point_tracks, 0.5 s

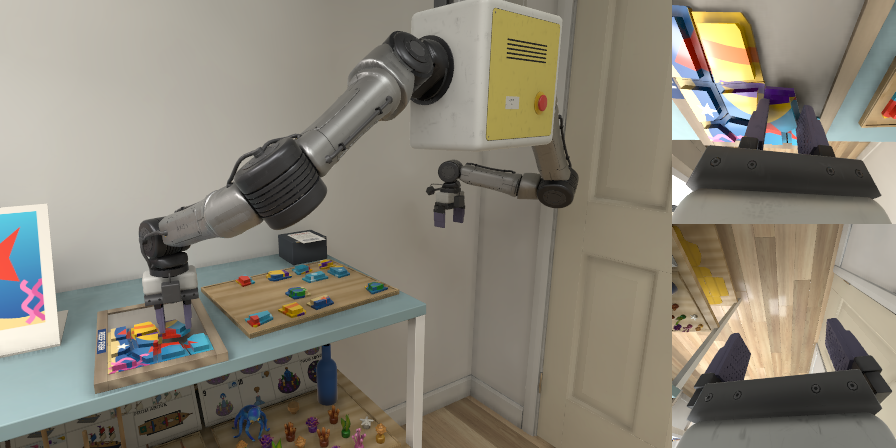R 389 -9 1531, 2 97 23, 77 -16 62, 94. L -314 190 869, 2 97 22, 94 -10 34, 36. Base. Camera 1287, -2 -97 -23
0: (449.4, 185.6, 1.503)
1: (437.8, 223.0, 1.495)
2: (458.1, 217.7, 1.566)
10: (167.6, 261.9, 0.842)
11: (189.1, 318.2, 0.878)
12: (158.8, 323.1, 0.859)
base: (0.000, 0.000, 0.000)

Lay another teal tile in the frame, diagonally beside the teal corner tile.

0: (449.5, 185.6, 1.503)
1: (437.8, 223.0, 1.495)
2: (458.1, 217.7, 1.566)
10: (168.3, 268.0, 0.845)
11: (188.7, 324.0, 0.880)
12: (160.6, 328.7, 0.863)
